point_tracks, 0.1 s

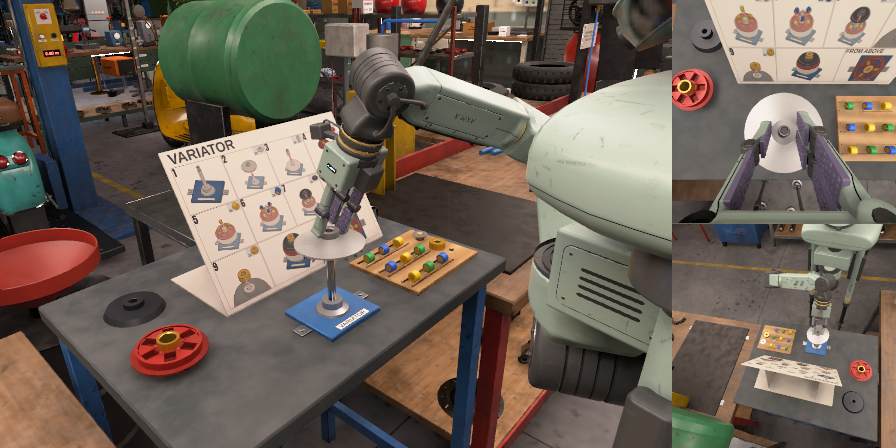R -10 -4 806, -28 71 64, 69 -31 65, 31. Camera 500, -3 -91 -41
0: (351.2, 160.4, 0.728)
1: (317.0, 225.7, 0.789)
2: (339.7, 215.6, 0.822)

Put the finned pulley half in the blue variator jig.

0: (351.5, 175.3, 0.738)
1: (320.4, 237.4, 0.802)
2: (337.5, 229.4, 0.827)
